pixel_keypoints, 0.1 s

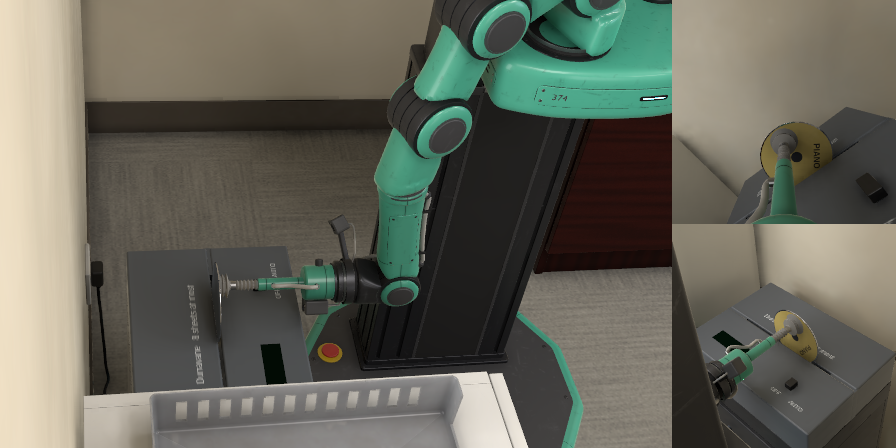R -175 92 1658, -98 3 -21, -21 -16 96, 0. Camera 1885, 12 -72 -68

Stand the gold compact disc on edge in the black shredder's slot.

R461590502
